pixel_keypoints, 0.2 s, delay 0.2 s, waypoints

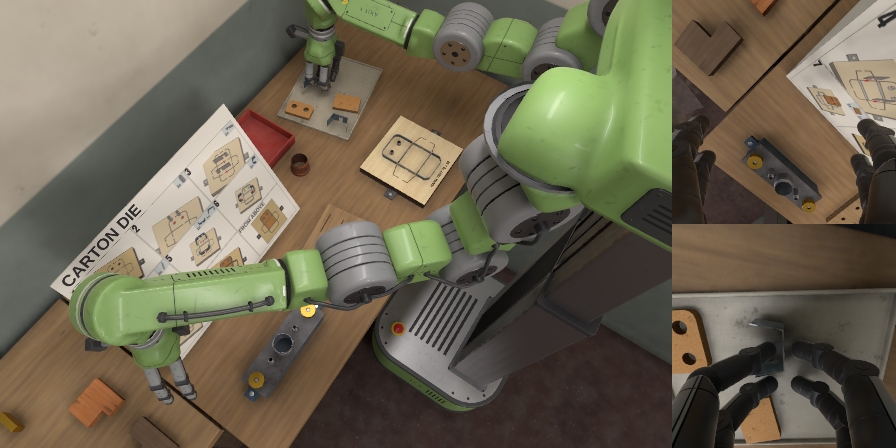R -31 -364 1226, 0 43 90, 39 -83 40, 13, tips 18 -14 146, 18 15 146, -18 14 146, -18 -14 146. L -262 207 804, 0 43 90, -18 -89 42, 126, tips 18 74 147, 18 -74 147, -18 -74 147, -18 74 147. Base. Camera 979, 0 -43 -90

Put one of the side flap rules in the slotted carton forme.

R486229500485287502488278498t500506500i500494500m500495500r500507500 L316661500340622500344754501 B500500500
